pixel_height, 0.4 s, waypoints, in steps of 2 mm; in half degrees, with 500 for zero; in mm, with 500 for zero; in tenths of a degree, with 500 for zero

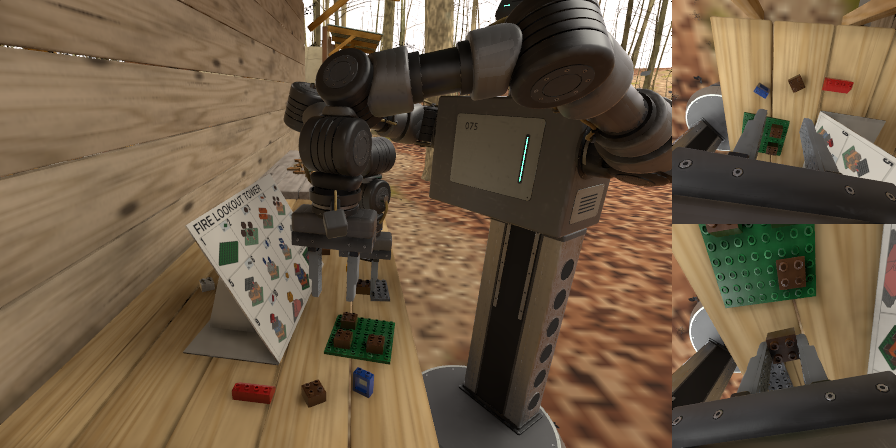R 67 407 734, 0 100 1, -99 0 12, 31. L 0 273 475, 0 100 0, -98 0 22, 41. Base. Camera 1237, 0 34 94, 100 -1 0

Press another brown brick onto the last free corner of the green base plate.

R379301415499510500469 L333288482 B500500500
